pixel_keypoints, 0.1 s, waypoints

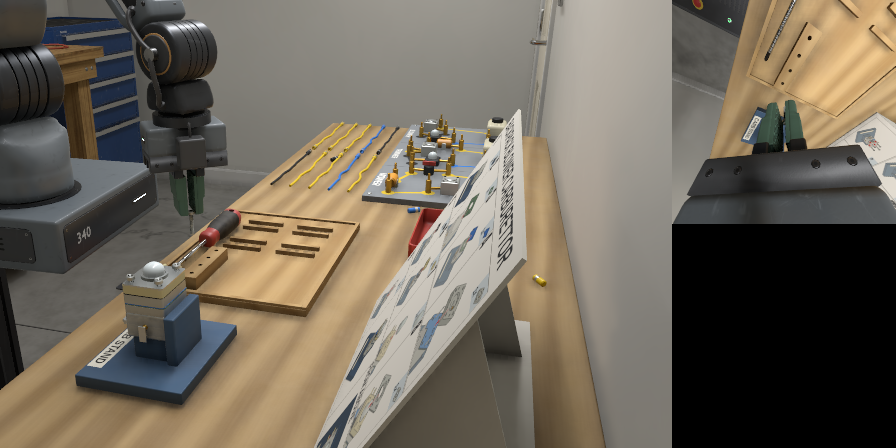R -190 -28 829, -2 93 37, 91 -14 40, 8. Base. Camera 1221, 1 -93 -36

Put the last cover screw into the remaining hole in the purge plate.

R318297381317457387337453385 B500500500
